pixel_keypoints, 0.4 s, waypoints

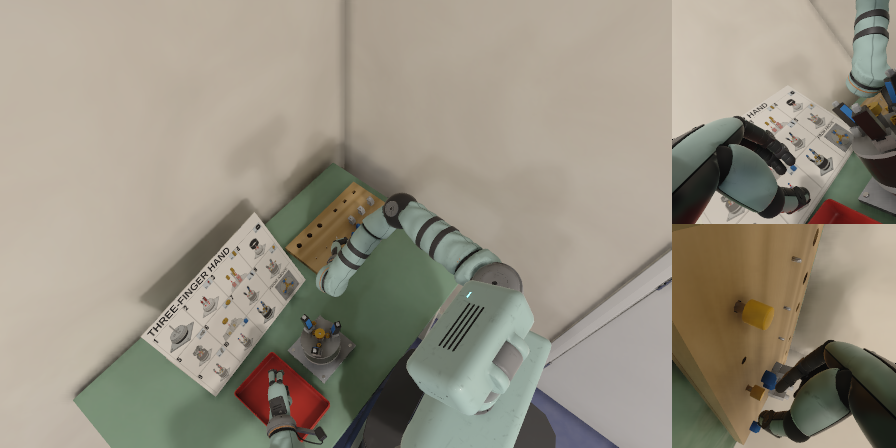R 56 72 1411, 72 -16 68, -57 -69 44, 13, tips 13 21 104, 13 57 106, 6 36 62. L -130 386 1093, -2 -5 100, 37 93 6, 24, tips 13 -21 104, 18 -58 105, 4 -58 105. Base. Camera 2086, -1 -53 -85

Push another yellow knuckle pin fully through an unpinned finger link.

R491570467512546484506541478t500500500i500500500m500500500 L441767500449744500444723500t500500500i500500501m500500500 B500500500
